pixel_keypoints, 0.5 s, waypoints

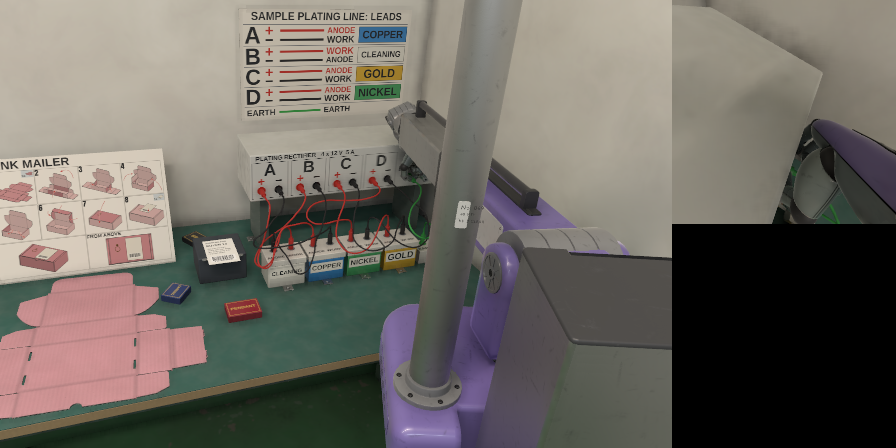R 213 -120 1614, -28 78 57, 92 4 40, 0, tips 14 38 104, 19 57 104, 7 33 70, -8 28 64, -17 31 57. Base. Camera 819, 5 -88 -47

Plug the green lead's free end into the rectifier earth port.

R588381503569434503575435503t503507495i502492495m500499501r499500499l501500501 B500500500
